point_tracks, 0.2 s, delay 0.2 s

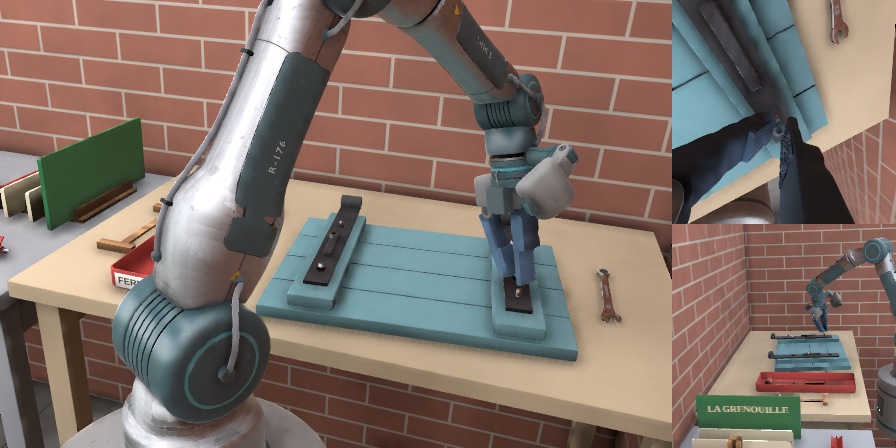R 272 74 932, 13 98 17, 56 7 -82, 12. Base. Camera 518, 4 -91 -41
0: (514.7, 192.6, 0.911)
1: (512.8, 272.2, 0.945)
2: (530.4, 275.1, 0.919)
base: (0.000, 0.000, 0.000)

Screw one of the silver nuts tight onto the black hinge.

0: (515.2, 201.4, 0.916)
1: (515.0, 280.5, 0.947)
2: (531.2, 282.9, 0.925)
